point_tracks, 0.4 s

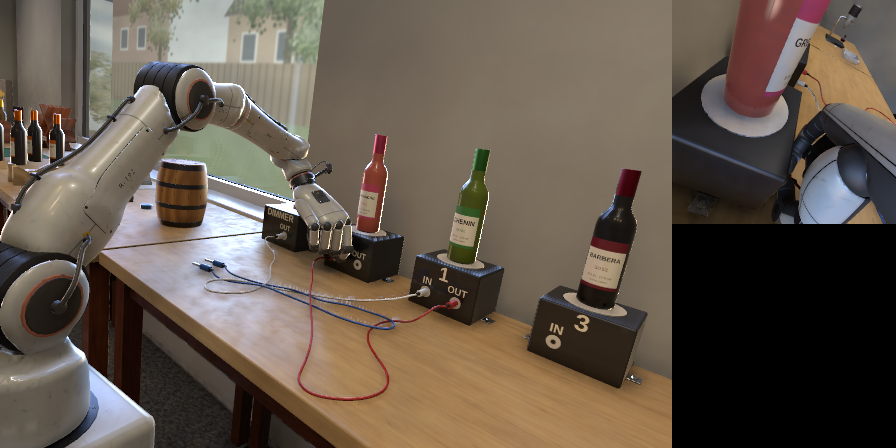R -14 91 1079, -1 95 32, 65 25 -72, 0, tips 21 55 153, 26 81 156, 9 64 89, -15 61 79, -31 59 72. Base. Camera 348, 13 -97 -21
0: (329.4, 213.7, 1.040)
1: (326.7, 258.3, 1.086)
2: (331.9, 260.8, 1.071)
3: (0.021, 0.055, 0.153)
4: (0.026, 0.081, 0.156)
5: (0.009, 0.064, 0.089)
6: (-0.015, 0.061, 0.079)
7: (-0.031, 0.059, 0.072)
base: (0.000, 0.000, 0.000)

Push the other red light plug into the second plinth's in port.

0: (332.3, 212.8, 1.047)
1: (329.6, 257.2, 1.093)
2: (334.8, 259.6, 1.078)
3: (0.027, 0.075, 0.142)
4: (0.030, 0.060, 0.143)
7: (-0.030, 0.059, 0.072)
